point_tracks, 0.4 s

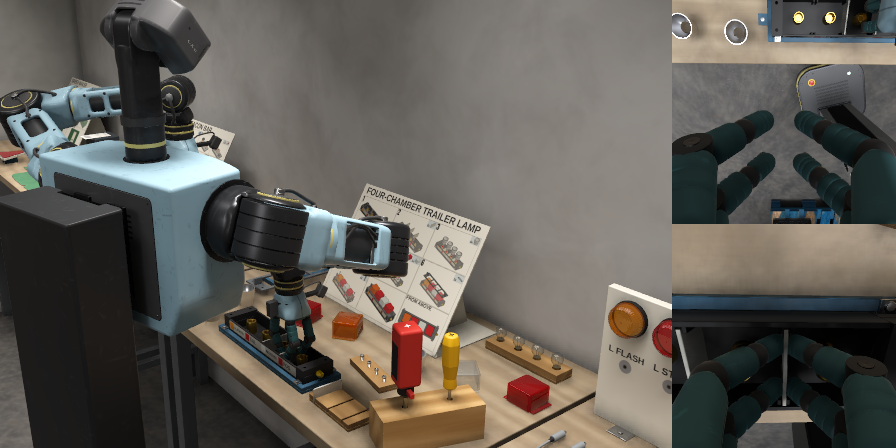R -90 262 1594, 3 95 30, 61 22 -76, 0, tips 19 -6 131, 19 8 130, -19 7 130, -19 -7 130. L -312 -47 1582, 1 95 32, 59 26 -77, 14, tips 19 15 131, 19 -15 131, -19 -15 131, -19 15 131. Base. Camera 1666, -1 -94 -33
0: (288.7, 295.8, 1.558)
1: (288.6, 347.7, 1.602)
2: (294.1, 351.1, 1.586)
3: (0.019, -0.006, 0.131)
4: (0.019, 0.008, 0.130)
5: (-0.019, 0.007, 0.130)
6: (-0.019, -0.007, 0.130)
10: (178.7, 143.0, 1.543)
11: (187.0, 202.2, 1.569)
12: (179.7, 198.3, 1.595)
13: (0.019, 0.015, 0.131)
14: (0.019, -0.015, 0.131)
15: (-0.019, -0.015, 0.131)
16: (-0.019, 0.015, 0.131)
base: (0.000, 0.000, 0.000)

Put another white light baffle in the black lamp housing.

0: (290.9, 284.0, 1.548)
1: (289.9, 336.1, 1.594)
2: (297.4, 340.4, 1.574)
3: (0.019, -0.012, 0.131)
4: (0.019, 0.013, 0.130)
5: (-0.019, 0.012, 0.130)
6: (-0.019, -0.012, 0.131)
10: (205.6, 172.1, 1.517)
11: (213.5, 231.8, 1.543)
12: (205.7, 227.3, 1.569)
13: (0.019, 0.015, 0.130)
15: (-0.019, -0.016, 0.131)
16: (-0.019, 0.016, 0.131)
